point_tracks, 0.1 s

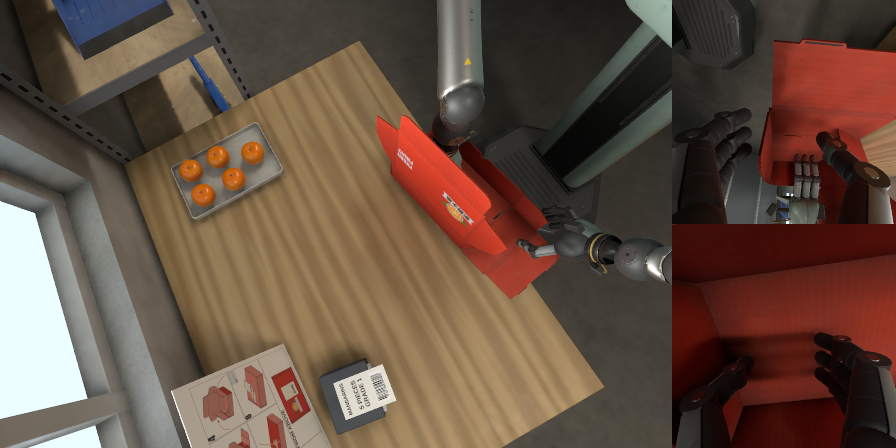R 257 -130 967, 11 28 95, 57 77 -29, 70, tips 0 -44 145, 23 42 147, 0 43 147, -23 44 147. L 475 17 875, -27 -19 94, -78 62 -10, 75, tips 0 47 145, 23 -45 147, 0 -45 147, -23 -45 147. Base. Camera 1716, -11 -27 -96
0: (441.3, 151.5, 0.853)
1: (422.7, 160.6, 0.981)
2: (445.1, 185.8, 0.954)
3: (0.000, -0.044, 0.145)
4: (0.023, 0.042, 0.147)
5: (0.000, 0.043, 0.147)
6: (-0.023, 0.044, 0.147)
10: (582.6, 242.5, 0.762)
11: (522.2, 242.6, 0.871)
12: (551.4, 217.8, 0.880)
13: (0.000, 0.047, 0.145)
14: (0.023, -0.045, 0.147)
15: (0.000, -0.045, 0.147)
16: (-0.023, -0.045, 0.147)
base: (0.000, 0.000, 0.000)

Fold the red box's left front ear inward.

0: (441.0, 153.7, 0.861)
1: (421.9, 161.4, 0.989)
2: (444.6, 187.5, 0.963)
4: (0.023, 0.051, 0.148)
5: (0.000, 0.047, 0.147)
6: (-0.023, 0.045, 0.147)
10: (566.5, 250.2, 0.762)
11: (508.0, 249.3, 0.871)
12: (537.5, 224.3, 0.880)
16: (-0.023, -0.046, 0.147)
